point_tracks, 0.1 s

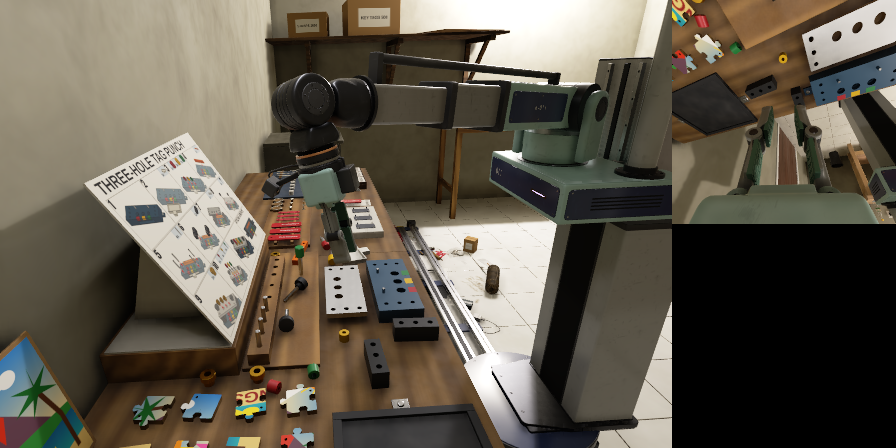R 13 39 610, 26 92 30, 29 -37 88, 26. Base. Camera 443, -3 -93 -37
0: (322.5, 175.0, 0.574)
1: (339.2, 253.7, 0.590)
2: (347.1, 241.4, 0.630)
base: (0.000, 0.000, 0.000)

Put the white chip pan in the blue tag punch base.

0: (322.6, 175.0, 0.575)
1: (339.2, 253.7, 0.590)
2: (347.1, 241.4, 0.631)
base: (0.000, -0.016, 0.000)
